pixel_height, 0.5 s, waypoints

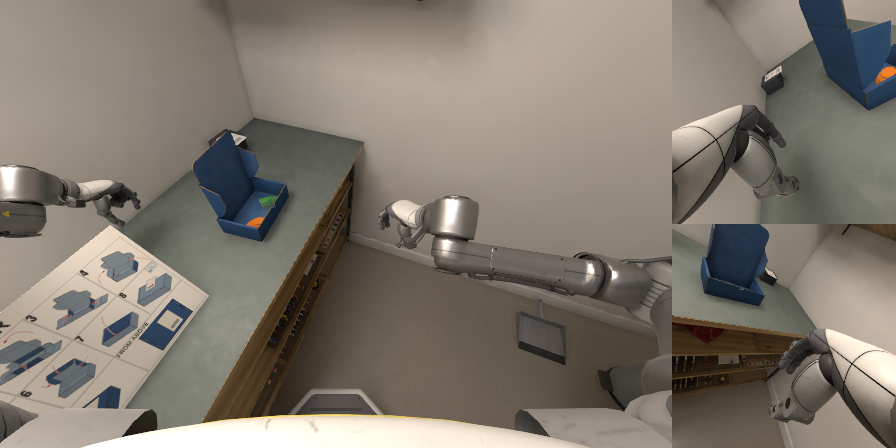R 156 551 415, -4 100 8, -43 -9 90, 51, tips 13 17 134, 25 84 135, 7 85 135, -11 43 71. L -614 548 489, 1 100 1, -15 1 -99, 32, tips 13 -18 134, 16 -84 135, 7 -47 80, -11 -44 72. Base. Head 0 50. Camera 701, 0 77 63, 100 0 0

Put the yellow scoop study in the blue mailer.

R391233151500500500501t499500500i500500500m500500500r500500500 L062265127501515500499t499500500i500500500m500500499r500500500 B500500500
